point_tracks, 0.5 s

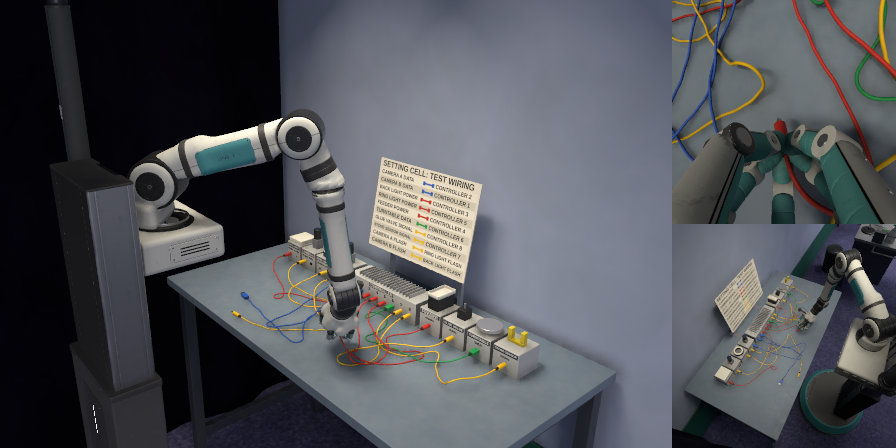R 3 294 1753, -7 48 87, 8 87 -48, 5, tips 0 -10 145, 8 -2 144, 7 7 145, -7 8 146, -9 -2 144. Base. Camera 1748, 0 -94 -34
0: (339.6, 313.0, 1.648)
1: (335.9, 324.2, 1.759)
2: (336.6, 332.7, 1.747)
3: (0.000, -0.010, 0.145)
4: (0.008, -0.002, 0.144)
5: (0.007, 0.007, 0.145)
6: (-0.007, 0.008, 0.146)
7: (-0.009, -0.002, 0.144)
base: (0.000, 0.000, 0.000)

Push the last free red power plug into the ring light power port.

0: (350.5, 302.4, 1.646)
1: (338.8, 315.3, 1.751)
2: (340.6, 322.0, 1.743)
3: (0.000, -0.003, 0.141)
4: (-0.002, 0.000, 0.139)
5: (-0.002, -0.002, 0.138)
6: (0.001, -0.001, 0.139)
7: (0.001, 0.000, 0.138)
